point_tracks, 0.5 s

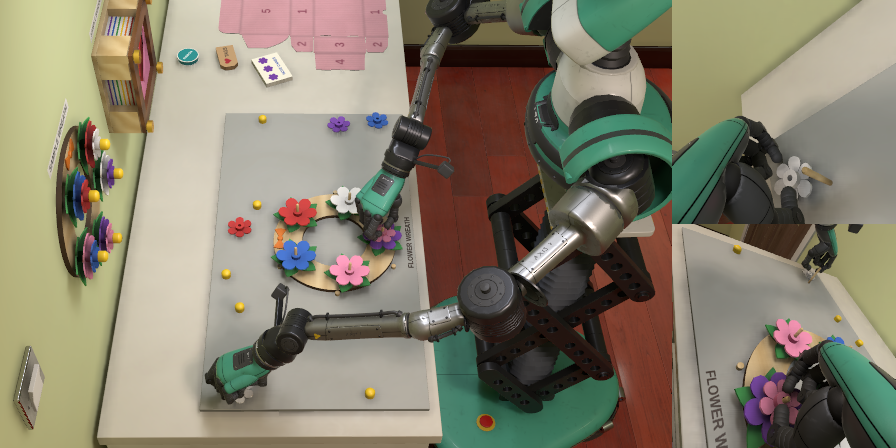R 94 19 1866, 1 70 71, -66 54 -52, 6, tips 17 31 106, 18 60 108, 7 44 69, -10 41 61, -21 40 55. L -177 299 1650, -2 64 77, 99 -7 9, 16, tips 17 -25 107, 17 -69 108, 6 -43 74, -10 -40 66, -21 -39 60. Base. Camera 1491, 2 -64 -77
0: (382.4, 190.2, 1.780)
1: (384.5, 228.9, 1.873)
2: (376.7, 235.7, 1.859)
3: (0.017, 0.031, 0.106)
4: (0.018, 0.060, 0.108)
5: (0.007, 0.044, 0.069)
6: (-0.010, 0.041, 0.061)
7: (-0.021, 0.040, 0.055)
10: (233.8, 351.4, 1.558)
11: (247.9, 385.6, 1.651)
12: (227.9, 387.2, 1.648)
13: (0.017, -0.025, 0.107)
14: (0.017, -0.069, 0.108)
15: (0.006, -0.043, 0.074)
16: (-0.010, -0.040, 0.066)
17: (-0.021, -0.039, 0.060)
base: (0.000, 0.000, 0.000)

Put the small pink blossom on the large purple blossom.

0: (382.3, 191.3, 1.782)
1: (384.6, 229.8, 1.875)
2: (376.7, 236.7, 1.861)
3: (0.017, 0.030, 0.106)
5: (0.006, 0.043, 0.070)
6: (-0.010, 0.041, 0.063)
7: (-0.021, 0.039, 0.057)
10: (233.4, 354.1, 1.564)
11: (245.7, 388.1, 1.657)
12: (229.5, 389.5, 1.654)
13: (0.017, -0.030, 0.107)
14: (0.018, -0.064, 0.108)
15: (0.006, -0.044, 0.074)
17: (-0.022, -0.039, 0.059)
